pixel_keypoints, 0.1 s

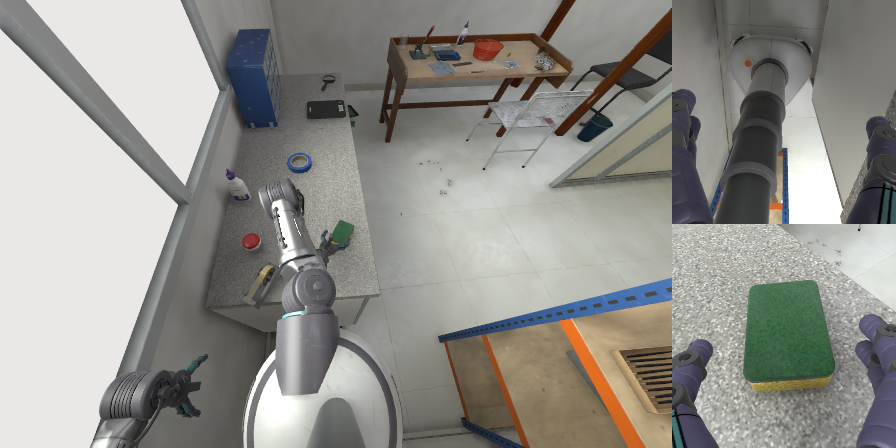R 3 45 788, 40 -45 80, 89 38 -24, 76, tips 0 -44 96, 8 43 97, -8 43 97. L -294 344 480, 0 52 85, -8 -85 52, 83, tips 0 50 96, 8 -49 97, -8 -49 97. Camera 765, 0 -52 -85

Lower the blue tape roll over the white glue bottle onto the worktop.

R485547500489511498511525502t500500499i500500500m500500500 L326747500
